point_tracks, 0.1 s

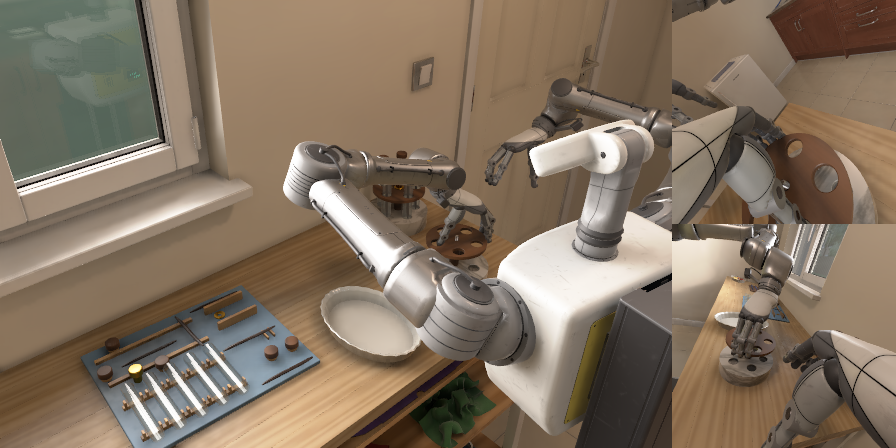R 466 -109 1602, -11 97 20, -97 -6 -23, 104, tips 9 -10 133, 25 112 135, 6 113 135, -11 113 131. L 315 37 1502, 0 84 54, -97 14 -21, 103, tips 9 10 133, 25 -109 136, 7 -111 135, -11 -109 132. Base. Camera 1799, -1 -84 -54
0: (521.9, 134.7, 1.578)
1: (535.3, 182.7, 1.616)
2: (492.4, 179.1, 1.588)
3: (0.009, -0.010, 0.133)
4: (0.025, 0.112, 0.135)
5: (0.006, 0.113, 0.135)
6: (-0.011, 0.113, 0.131)
10: (470.1, 195.7, 1.437)
11: (440.6, 241.8, 1.489)
12: (487.3, 234.7, 1.515)
13: (0.009, 0.010, 0.133)
14: (0.025, -0.109, 0.136)
15: (0.007, -0.111, 0.135)
16: (-0.011, -0.109, 0.132)
base: (0.000, 0.000, 0.000)

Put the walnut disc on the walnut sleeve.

0: (521.8, 134.7, 1.577)
1: (535.3, 182.7, 1.616)
2: (492.3, 179.1, 1.587)
5: (0.007, 0.113, 0.135)
10: (470.0, 196.9, 1.438)
11: (443.4, 242.5, 1.492)
12: (484.5, 236.2, 1.515)
13: (0.005, -0.015, 0.136)
14: (0.024, -0.097, 0.138)
15: (0.007, -0.102, 0.136)
16: (-0.011, -0.105, 0.132)
